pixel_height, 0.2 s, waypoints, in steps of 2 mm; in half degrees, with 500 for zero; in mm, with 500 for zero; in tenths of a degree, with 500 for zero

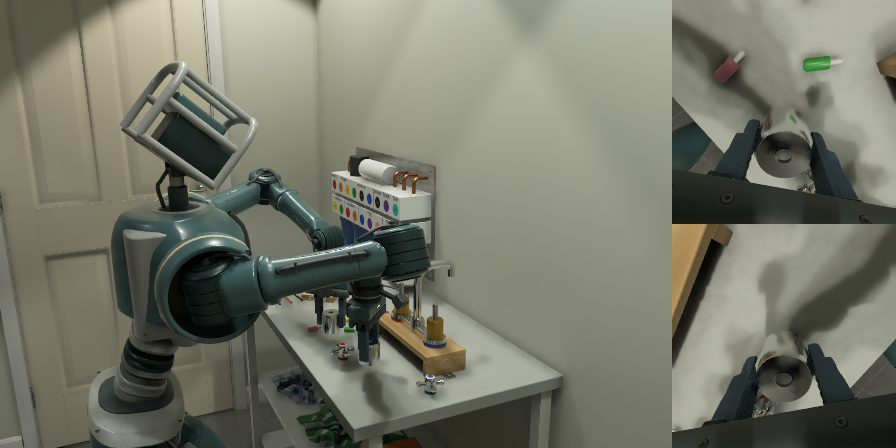R 56 588 1206, 1 100 0, -40 0 -92, 48. L -28 586 1373, 0 100 0, 92 0 -40, 48. Base. Camera 1444, -1 24 97, 100 3 0

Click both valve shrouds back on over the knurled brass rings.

R371329452500500500490 L336301453500500500490 B500500500
